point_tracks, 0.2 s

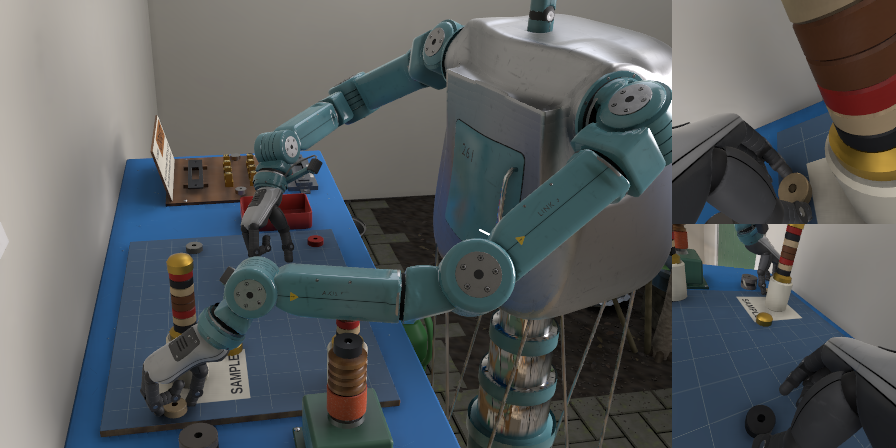R -112 70 1364, 31 94 13, -66 31 -68, 31, tips 15 15 124, 15 78 125, 6 43 74. L -225 249 1031, -11 81 58, 88 -19 43, 17, tips 15 -23 125, 15 -68 126, 6 -43 74. Base. Camera 696, 1 -91 -42
0: (253.5, 199.1, 1.348)
1: (284.1, 256.2, 1.382)
2: (264.3, 265.7, 1.347)
3: (0.015, 0.015, 0.124)
4: (0.015, 0.078, 0.125)
5: (0.006, 0.043, 0.074)
10: (171.5, 340.5, 0.962)
11: (186.0, 398.2, 1.039)
12: (159.8, 406.0, 1.023)
13: (0.015, -0.023, 0.125)
14: (0.015, -0.068, 0.126)
15: (0.006, -0.043, 0.074)
base: (0.000, 0.000, 0.000)

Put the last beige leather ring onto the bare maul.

0: (253.5, 199.1, 1.348)
1: (284.1, 256.2, 1.381)
2: (264.5, 265.7, 1.347)
10: (178.5, 324.1, 0.951)
11: (188.6, 385.2, 1.026)
12: (173.6, 388.8, 1.018)
13: (0.016, -0.035, 0.122)
14: (0.016, -0.056, 0.123)
15: (0.006, -0.043, 0.071)
